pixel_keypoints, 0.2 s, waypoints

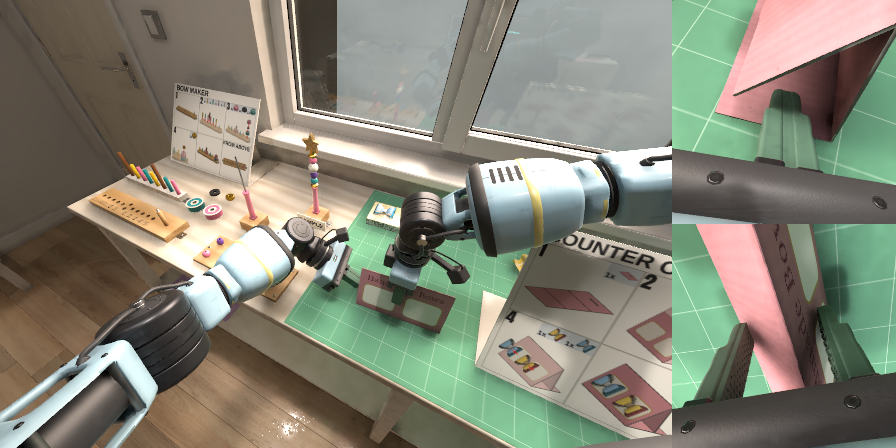R 141 138 560, 2 69 73, -43 66 -62, 51. L 70 150 622, 79 58 20, -31 66 -68, 0. Base. Camera 1315, 0 -73 -69

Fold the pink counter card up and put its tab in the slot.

R574543505568575501559611508 L488555512526602515528592515
